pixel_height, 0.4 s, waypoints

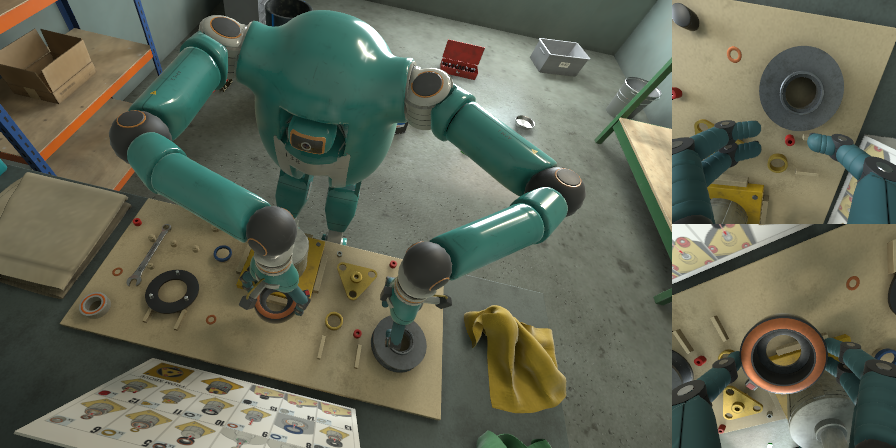R -43 651 277, 1 100 0, -89 1 46, 85, tips 0 -52 146, 12 50 146, -12 50 147. L 190 673 249, 0 100 0, -12 0 -99, 45, tips 0 32 130, 12 -30 130, -12 -30 130. Base. Camera 766, 10 81 58, 99 -12 0

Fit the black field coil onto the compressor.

R278254193500449501485t500518499i500485499m500486499 L388319093500500500501t500500500i500500500m500500500 B500500500
